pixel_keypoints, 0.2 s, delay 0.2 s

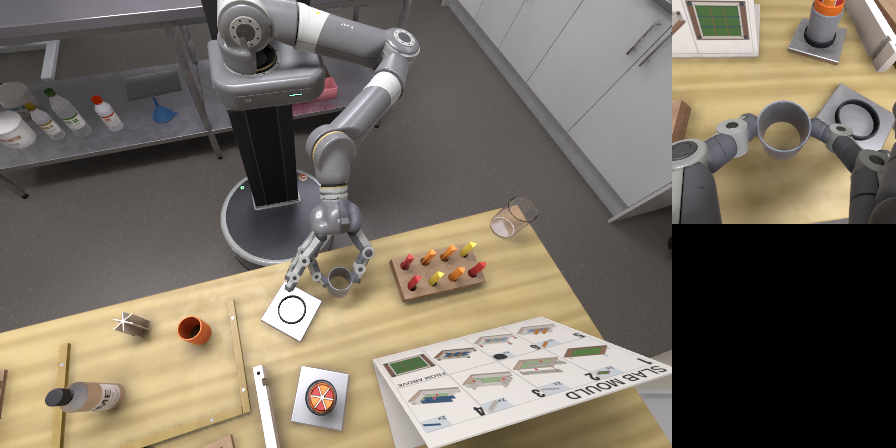R 8 117 718, 7 97 22, -99 10 -13, 48, tips 0 -37 175, 30 112 167, 0 34 178, -30 112 167. Camera 770, 7 -47 -88

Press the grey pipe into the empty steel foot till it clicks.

R464516447480595446455597450t500528490i500487508m500457482r500487508
